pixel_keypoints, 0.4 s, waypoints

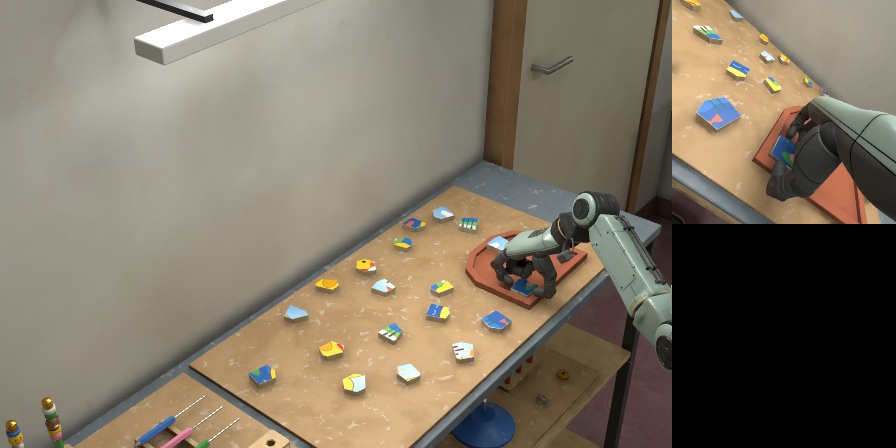R 392 138 1987, 3 84 54, -80 -31 52, 28, tips 22 23 129, 22 89 131, 8 52 89, -14 48 79. Base. Camera 1227, -2 -84 -54

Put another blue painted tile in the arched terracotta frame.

R687512493694591492670577494t500499500i499500500m500500501r500500500 B500500500
